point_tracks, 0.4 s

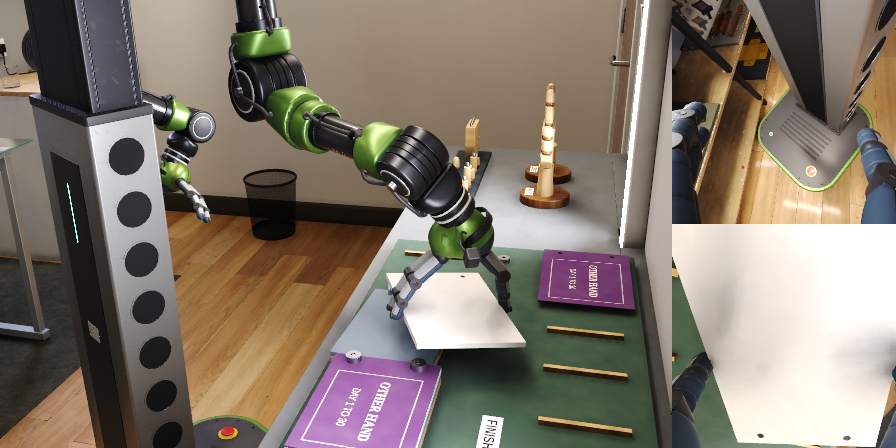R 175 120 1102, 2 92 39, -99 7 -11, 126, tips 0 -70 145, 12 93 135, -12 93 135. L -347 1 1650, 15 91 -40, -90 29 32, 126, tips 0 75 145, 12 -74 147, -12 -74 147. Base. Camera 612, -4 -93 -37
0: (460.4, 229.9, 1.056)
1: (506.1, 302.5, 1.110)
2: (407.0, 311.0, 1.094)
3: (0.000, -0.070, 0.145)
4: (0.012, 0.093, 0.135)
5: (-0.012, 0.093, 0.135)
10: (169.8, 174.5, 1.697)
11: (145.4, 233.3, 1.673)
12: (202.1, 213.7, 1.626)
13: (0.000, 0.075, 0.145)
14: (0.012, -0.074, 0.147)
15: (-0.012, -0.074, 0.147)
base: (0.000, 0.000, 0.000)

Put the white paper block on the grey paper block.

0: (461.3, 229.8, 1.056)
1: (506.8, 302.5, 1.111)
2: (407.8, 310.7, 1.094)
3: (0.000, -0.056, 0.148)
4: (0.012, 0.084, 0.140)
5: (-0.012, 0.085, 0.140)
10: (170.3, 174.4, 1.698)
11: (145.9, 233.3, 1.674)
12: (202.6, 213.7, 1.627)
base: (0.102, 0.065, -0.205)
